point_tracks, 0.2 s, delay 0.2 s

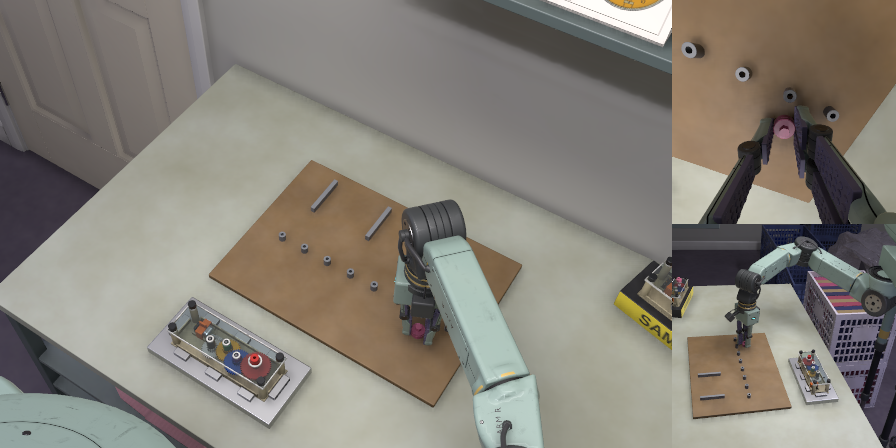R 126 156 1284, 0 61 79, 99 12 -9, 20. Base. Camera 1148, 1 -61 -80
0: (424.3, 281.5, 1.189)
1: (404.5, 323.1, 1.286)
2: (430.8, 326.5, 1.282)
base: (0.000, 0.000, 0.000)

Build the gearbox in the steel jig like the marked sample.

0: (425.1, 276.6, 1.179)
1: (411.6, 319.8, 1.275)
2: (425.1, 321.4, 1.273)
